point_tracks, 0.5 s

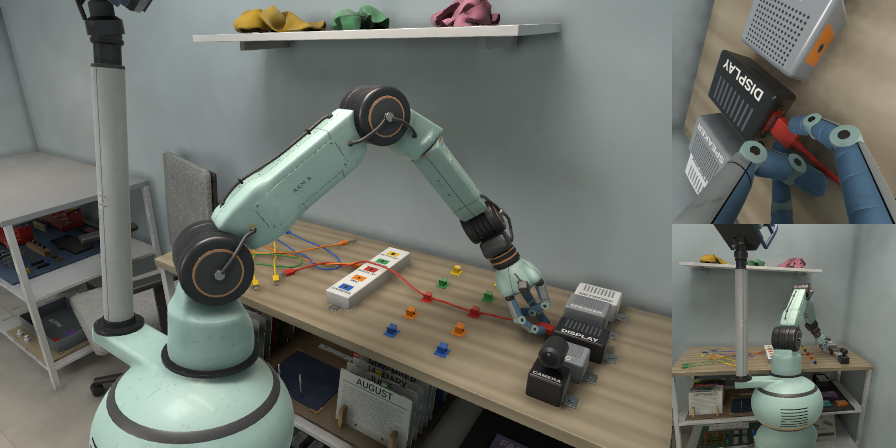R 440 210 1013, 52 85 0, -63 38 68, 24, tips 0 28 102, 15 5 145, -15 5 145. Base. Camera 622, -3 -93 -37
0: (513.9, 274.1, 1.013)
1: (553.4, 320.2, 0.998)
2: (534.0, 325.3, 1.028)
3: (0.000, 0.028, 0.102)
4: (0.015, 0.005, 0.145)
5: (-0.015, 0.005, 0.145)
base: (0.000, 0.000, 0.000)

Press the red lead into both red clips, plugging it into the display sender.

0: (518.1, 274.9, 1.016)
1: (553.6, 323.3, 0.999)
2: (541.1, 326.3, 1.020)
4: (-0.006, -0.003, 0.133)
5: (0.007, -0.003, 0.133)
